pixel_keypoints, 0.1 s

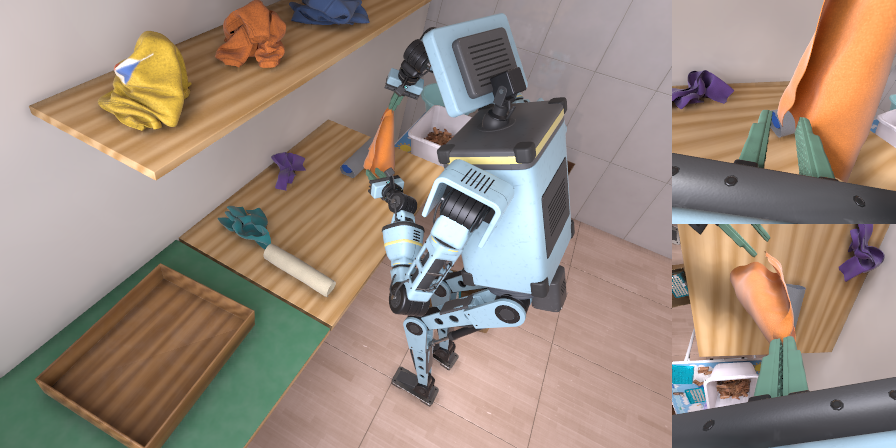R 188 -390 1520, -27 48 83, -94 -30 -13, 2. L 131 -182 1632, -40 -58 71, 91 -20 35, 26. Base. Camera 1149, 10 -71 -69

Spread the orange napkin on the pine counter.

R570282500558323500554322500 L551447503540419502530421504 B500500500
